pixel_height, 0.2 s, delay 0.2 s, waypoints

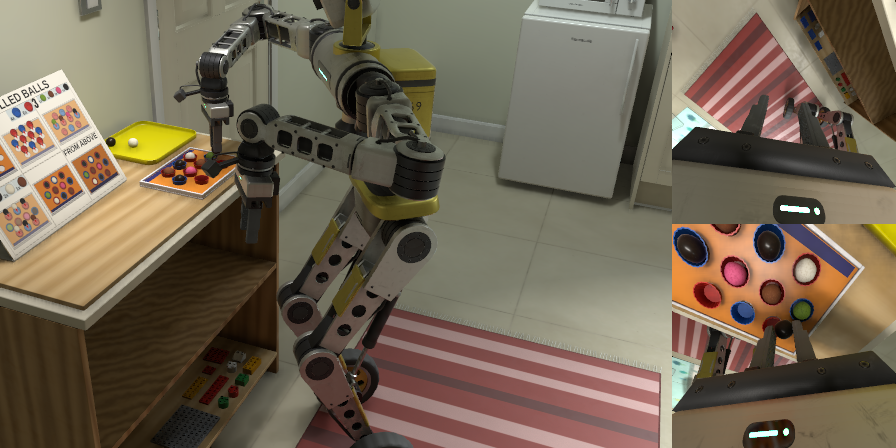R -279 776 1835, -1 100 0, -36 -1 93, 25. L -136 697 1252, -10 99 -3, -29 0 96, 42. Base. Camera 851, 2 48 88, 100 -4 0

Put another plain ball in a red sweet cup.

R221156050500500499497 L248229154500498501500 B500500500
